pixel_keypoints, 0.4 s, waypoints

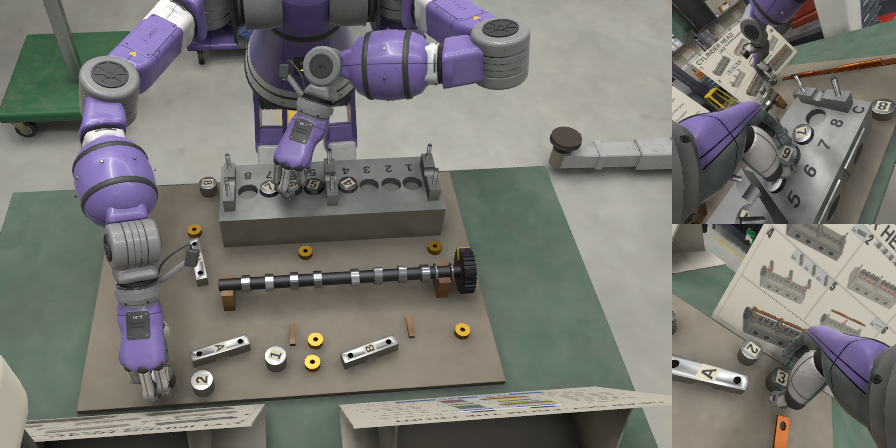R -273 234 1061, -1 65 76, 9 76 -65, 44, tips 15 17 124, 24 76 125, 7 76 125, -10 41 66. L -81 -76 1247, -3 65 76, 43 -68 60, 27, tips 15 -26 124, 24 -68 125, 7 -68 125, -10 -43 56. Base. Camera 1001, 1 -65 -76

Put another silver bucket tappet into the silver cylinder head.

R311660500328699497326744504t500511499i499493499m500494499r500500499 L454364500462424501449450498t500501500i500499500m500499500r500500500 B500500500
